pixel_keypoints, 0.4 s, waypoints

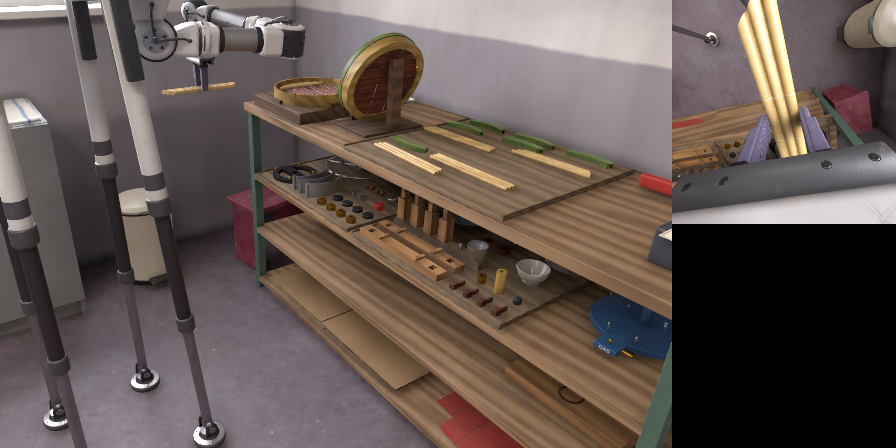R -428 -441 1813, -2 90 44, -57 -37 73, 38. Base. Camera 1365, 2 -90 -44

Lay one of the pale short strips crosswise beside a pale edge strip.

R363235500369294502363290498 B535492500
